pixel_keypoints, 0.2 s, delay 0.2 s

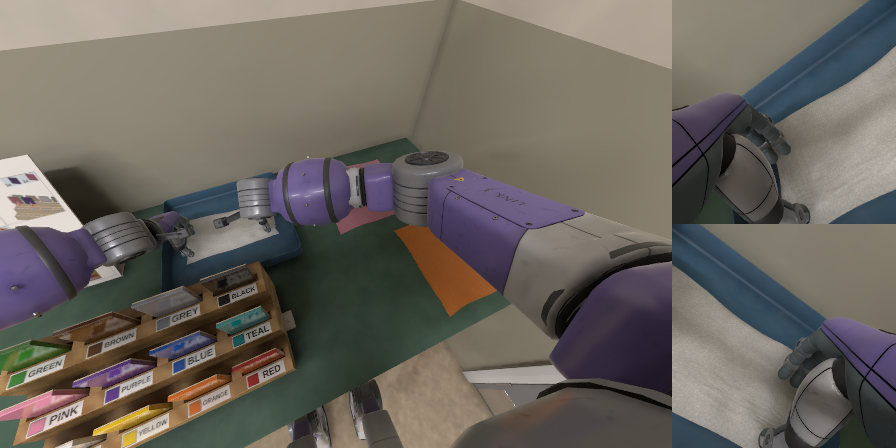R -200 -14 627, -1 55 83, -38 -77 51, 52, tips 15 13 124, 21 81 126, 4 80 125, -13 81 122. L -383 47 583, -1 55 83, 39 77 -51, 52, tips 15 -13 124, 22 -81 126, 4 -80 126, -12 -81 122. Base. Head -15 55. Camera 541, 0 -57 -82

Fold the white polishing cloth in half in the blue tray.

R416452514431507516426482508t499500500i500500500m500500500r500500500 L326488514356543516354513508t500500500i501499501m500500500r500500500 E501500
